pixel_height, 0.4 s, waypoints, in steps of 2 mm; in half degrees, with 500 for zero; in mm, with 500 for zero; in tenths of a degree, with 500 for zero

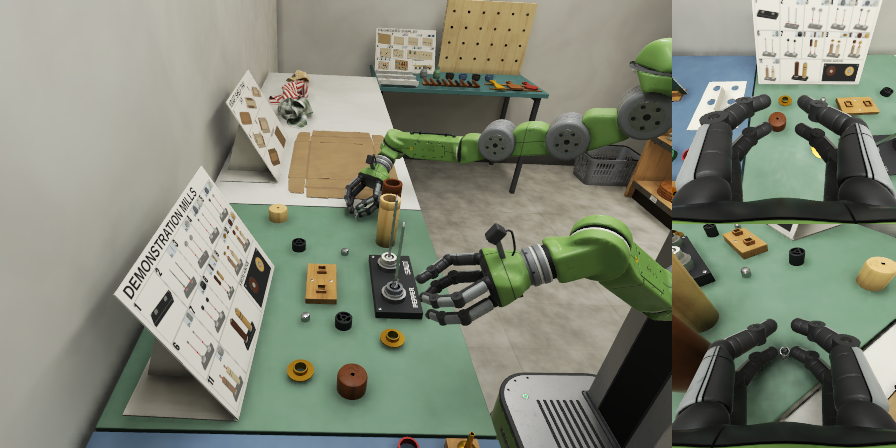R 89 648 1146, -48 53 -70, -83 0 56, 14, tips 18 -14 147, 18 16 147, -18 15 147, -18 -15 147. L 171 465 551, -89 44 5, 6 0 100, 28, tips 18 22 147, 18 -22 146, -18 -22 147, -18 22 146. Base. Camera 1480, 2 52 85, 100 -5 0

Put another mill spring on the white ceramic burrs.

R355207415500500500492t500504500i500496500m500498500r500502500 L429294508500500500499t500500500i500501500m500500500r500500500
